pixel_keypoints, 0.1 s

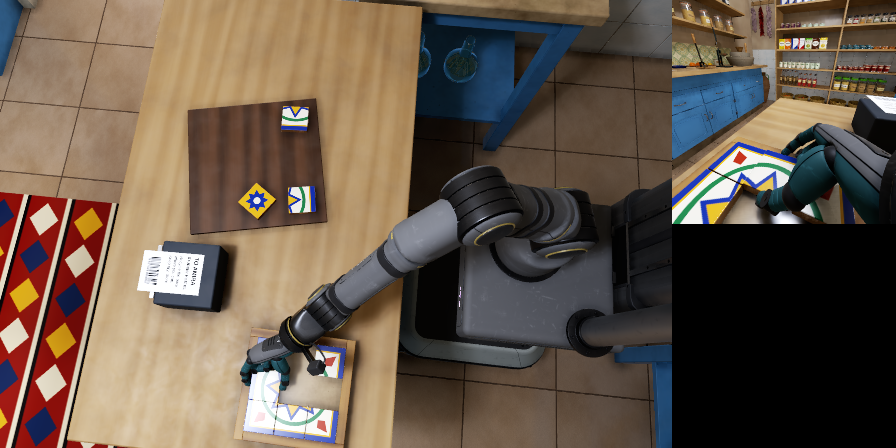R -131 292 958, -7 85 53, -99 -11 3, 35, tips 13 7 104, 13 70 105, 5 38 53. Base. Camera 1032, -1 -26 -97

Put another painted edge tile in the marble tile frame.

R429665499444738500412733500t500500500i500502500m500500500 B500500500
